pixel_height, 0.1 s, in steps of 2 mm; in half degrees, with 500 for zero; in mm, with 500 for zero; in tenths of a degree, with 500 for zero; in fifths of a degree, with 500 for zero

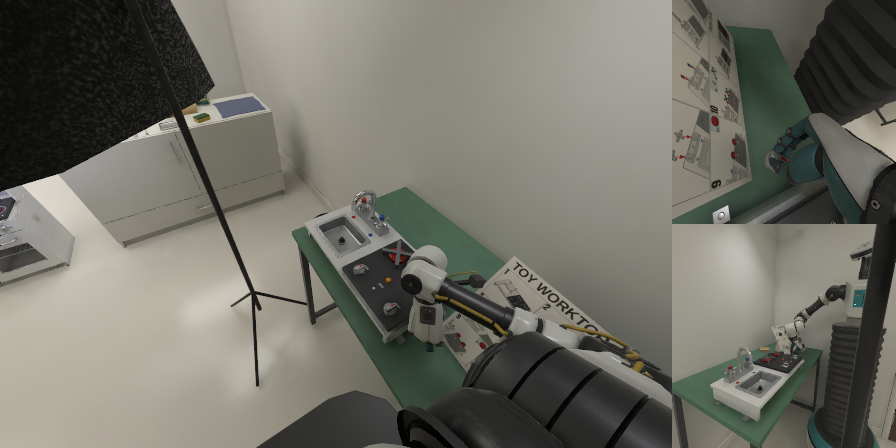R 251 678 285, 29 94 16, -22 23 -95, 8, tips 14 34 125, 24 56 126, 7 57 125, -10 41 57, -21 40 52. Base. Head -30 44. Camera 1551, 0 70 72, 100 0 0

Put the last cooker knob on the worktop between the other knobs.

R432328445510516491492t503511497i498493498m500496498r500501499l500500500 B500500500 E501500
